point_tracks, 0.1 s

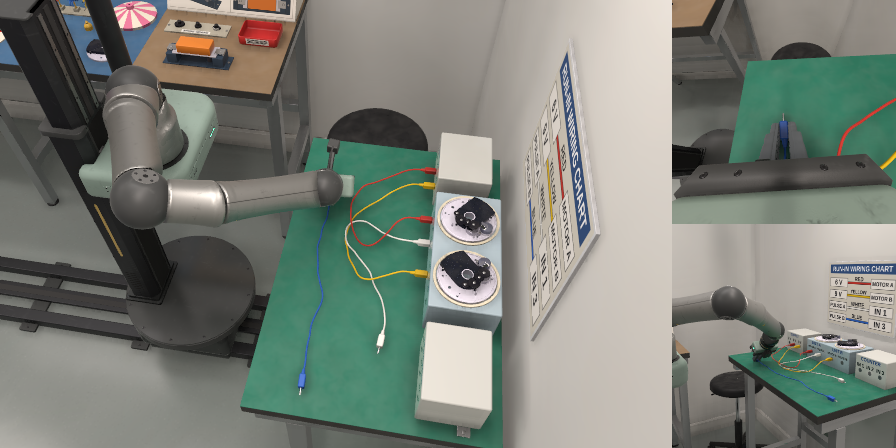R -9 -101 1370, 7 -13 99, 99 8 -6, 12. Camera 1042, 0 -61 -79
0: (327.1, 184.1, 1.252)
1: (324.9, 180.6, 1.371)
2: (338.0, 181.6, 1.369)

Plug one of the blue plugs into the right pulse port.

0: (326.8, 181.8, 1.244)
1: (327.3, 178.6, 1.363)
2: (335.7, 179.4, 1.362)
